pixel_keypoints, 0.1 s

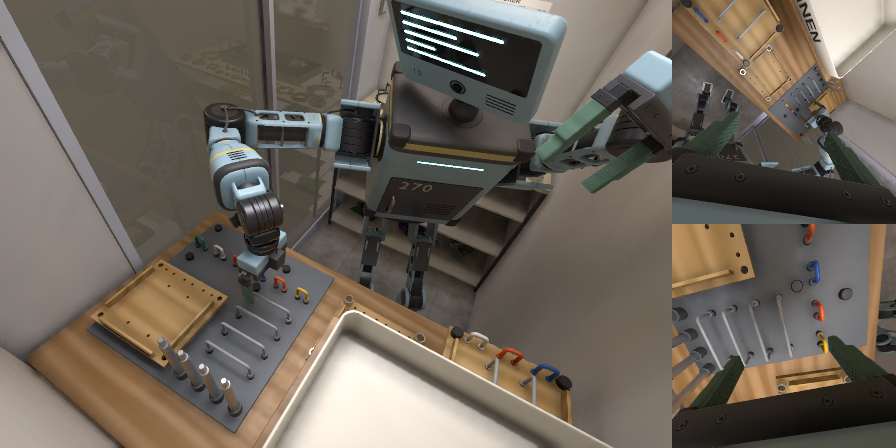R -164 129 734, -10 71 69, 45 -59 67, 110. L 302 -71 397, -52 61 60, -84 -25 -48, 110. Base. Camera 780, 10 -71 -70

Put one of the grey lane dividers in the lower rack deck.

R426531503412613503445554503 L846291500 B500500500
